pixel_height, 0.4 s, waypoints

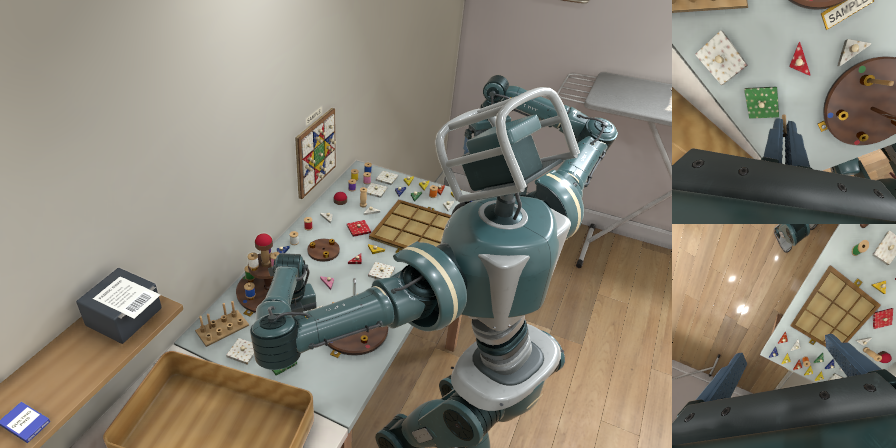R 446 939 1561, 0 100 0, -96 -1 -27, 110. L -115 1131 1031, 0 100 1, 94 0 33, 6. Base. Camera 1241, 0 61 79, 100 1 0

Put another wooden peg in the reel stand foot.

R484151302 L342326100500465500494 B500500500
